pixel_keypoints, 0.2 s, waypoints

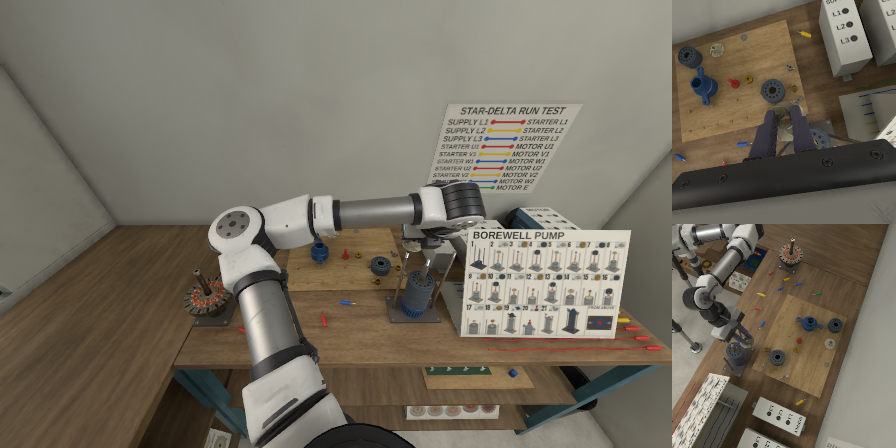R 204 37 583, 0 30 95, 100 1 0, 18. Base. Camera 624, 0 -80 -59

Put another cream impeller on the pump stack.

R618506406586528425598528425 B500500500
